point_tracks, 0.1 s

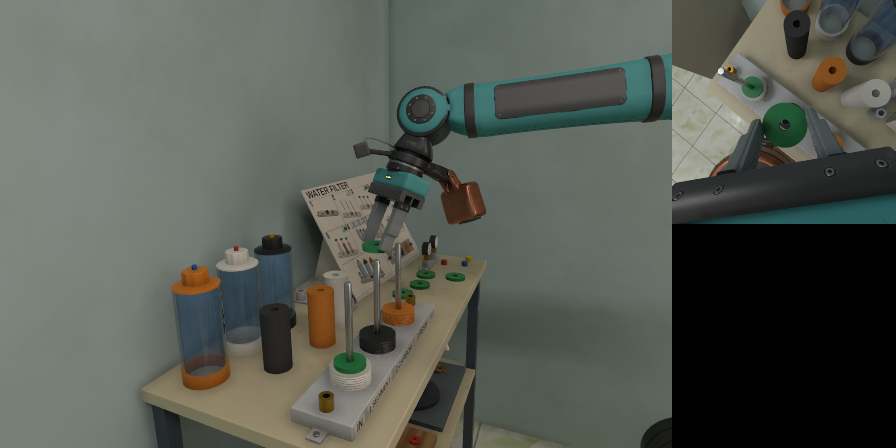R 71 28 738, -36 93 5, -38 -20 90, 51. Camera 421, -3 -97 -23
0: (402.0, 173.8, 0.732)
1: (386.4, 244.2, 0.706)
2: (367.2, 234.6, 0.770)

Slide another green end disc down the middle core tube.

0: (400.6, 179.2, 0.733)
1: (383.6, 248.9, 0.711)
2: (367.2, 240.4, 0.766)
